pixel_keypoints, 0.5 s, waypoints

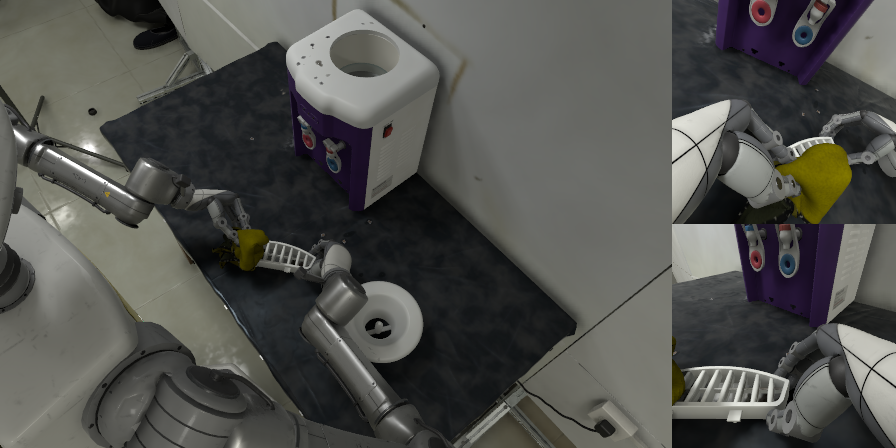R -57 91 1185, -52 21 83, 44 -76 47, 34, tips 14 24 134, 26 75 135, 7 74 135, -11 67 131. L -207 26 1153, 53 84 13, -53 44 -72, 8, tips 15 -30 136, 26 -54 136, 9 -56 137, -11 -47 129. Base. Camera 1088, 1 -52 -85

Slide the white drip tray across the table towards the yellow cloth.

R502545500471567503479547497t496514497i498492498m499495499r500501500 L373456522398525523405519518t506456481i493521490m496515492r500500500 B500500500
